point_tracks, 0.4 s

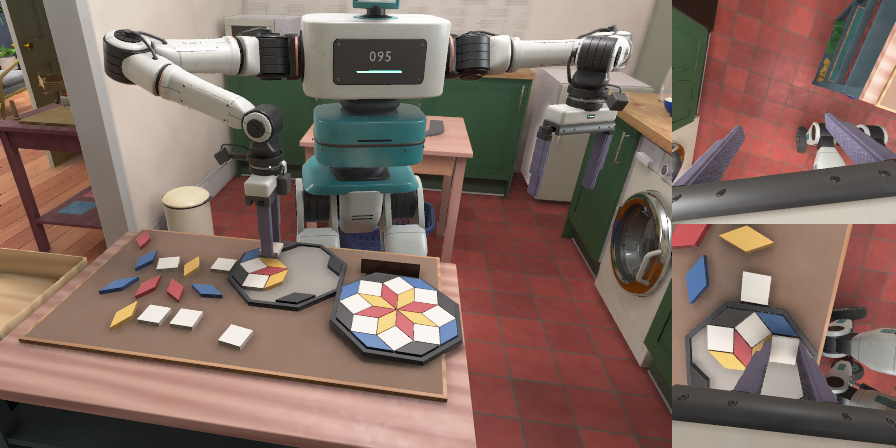R -138 42 972, -1 88 47, 17 -47 87, 41. L 470 -80 958, -2 88 47, -96 12 -27, 128. Base. Camera 545, 1 -88 -48
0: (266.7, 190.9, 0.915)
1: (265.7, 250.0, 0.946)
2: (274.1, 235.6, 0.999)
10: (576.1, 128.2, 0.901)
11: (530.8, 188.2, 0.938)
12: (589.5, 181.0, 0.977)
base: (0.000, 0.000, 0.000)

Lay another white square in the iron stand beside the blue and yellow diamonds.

0: (266.7, 192.7, 0.917)
1: (266.1, 251.1, 0.950)
2: (273.7, 237.8, 0.998)
10: (576.1, 128.2, 0.901)
11: (530.8, 188.3, 0.938)
12: (589.5, 181.0, 0.977)
